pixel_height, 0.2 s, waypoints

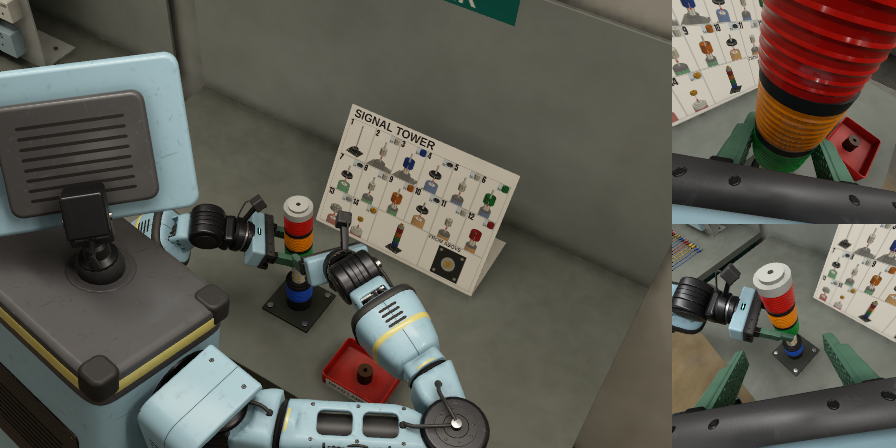R 6 1202 986, -28 62 74, 94 0 35, 85. L -32 1339 1106, 91 42 7, 8 -1 -100, 56. Base. Camera 1521, 2 75 66, 100 -3 0

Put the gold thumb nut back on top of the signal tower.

R320253320 L302251178500500500492 B500500500
